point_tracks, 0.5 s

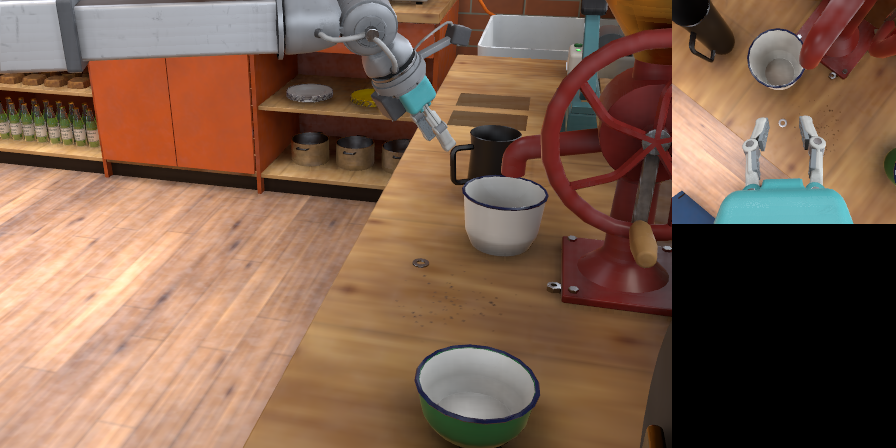R 134 -115 976, 51 64 58, 42 40 -82, 34. Camera 520, -1 -90 -44
0: (394.0, 66.9, 0.907)
1: (425.8, 129.7, 0.998)
2: (447.6, 141.9, 0.954)

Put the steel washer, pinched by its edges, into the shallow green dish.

0: (393.4, 112.4, 0.933)
1: (424.3, 169.9, 1.024)
2: (445.4, 183.5, 0.980)
